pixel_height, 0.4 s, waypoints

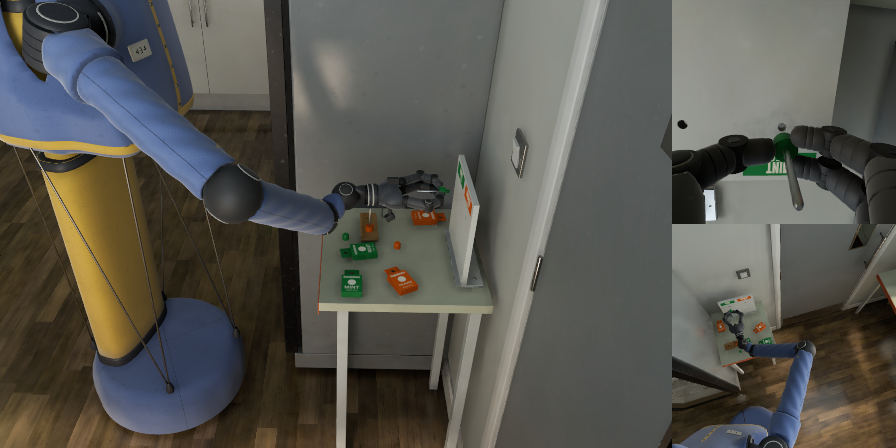R 292 891 1403, 100 -1 8, -8 0 100, 12, tips 0 -19 158, 15 15 160, -15 16 160. Base. Camera 1073, 0 58 81, 100 0 0

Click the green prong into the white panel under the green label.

R452192179500499502488t500510495i500490494m500489493 B500501500
